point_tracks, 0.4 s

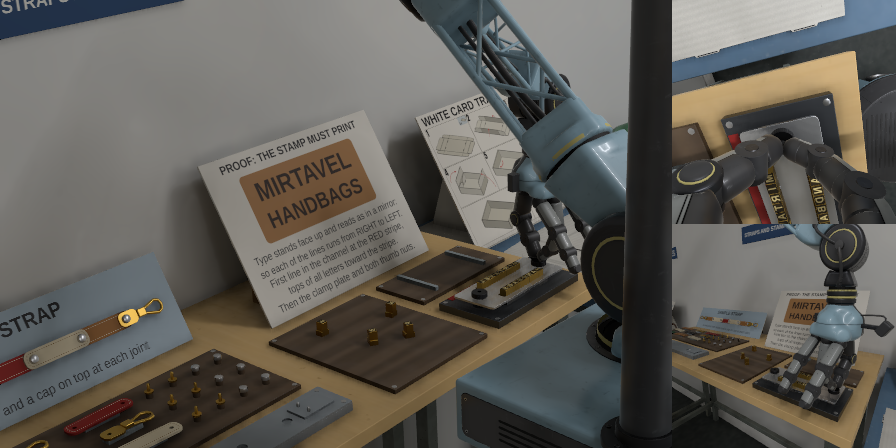R 360 43 1983, 6 94 35, 50 27 -82, 0, tips 0 -13 176, 30 126 155, 0 9 177, -30 126 155. Base. Camera 809, -6 -93 -35
0: (538.4, 183.2, 1.942)
1: (534.8, 245.8, 1.992)
2: (542.2, 249.1, 1.975)
3: (0.000, -0.013, 0.176)
4: (0.030, 0.126, 0.155)
5: (0.000, 0.009, 0.177)
6: (-0.030, 0.126, 0.155)
base: (0.000, 0.000, 0.000)

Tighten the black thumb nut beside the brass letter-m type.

0: (537.8, 186.5, 1.944)
1: (537.8, 248.0, 1.997)
2: (537.6, 253.1, 1.975)
3: (0.000, -0.013, 0.175)
4: (0.030, 0.126, 0.156)
5: (0.000, 0.014, 0.180)
